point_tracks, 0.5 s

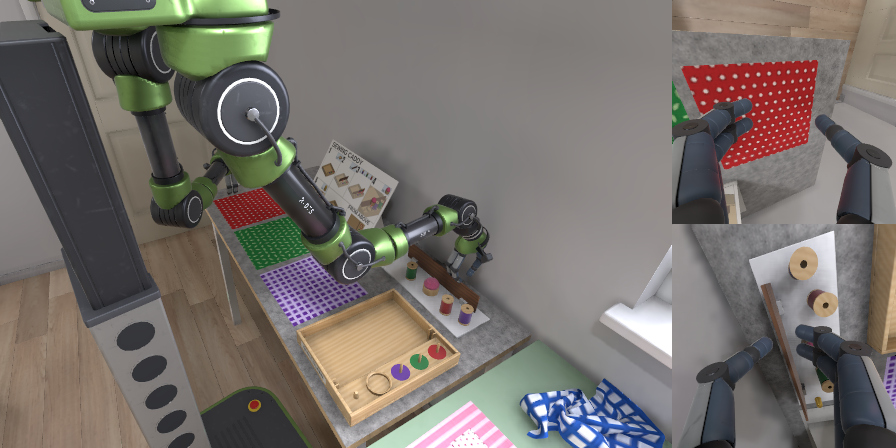R 362 141 1095, 0 83 56, -94 19 -29, 25, tips 0 -21 145, 12 21 147, -12 21 147. L -415 -160 1496, -17 58 80, -39 -78 49, 69, tips 0 44 146, 12 -43 146, -12 -43 146. Base. Camera 837, 0 -83 -56
0: (471.2, 238.5, 1.028)
1: (469.4, 271.0, 1.101)
2: (455.9, 274.6, 1.088)
3: (0.000, -0.021, 0.145)
4: (0.012, 0.021, 0.147)
5: (-0.012, 0.021, 0.147)
10: (226.1, 159.7, 1.400)
11: (225.0, 173.4, 1.518)
12: (230.9, 190.3, 1.474)
13: (0.000, 0.044, 0.146)
14: (0.012, -0.043, 0.146)
15: (-0.012, -0.043, 0.146)
base: (0.000, 0.000, 0.000)

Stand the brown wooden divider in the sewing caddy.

0: (457.8, 230.5, 1.071)
1: (456.5, 261.9, 1.145)
2: (444.2, 266.0, 1.129)
3: (0.000, -0.022, 0.145)
10: (226.2, 159.7, 1.400)
11: (225.0, 173.4, 1.518)
12: (231.0, 190.3, 1.474)
13: (0.000, 0.044, 0.145)
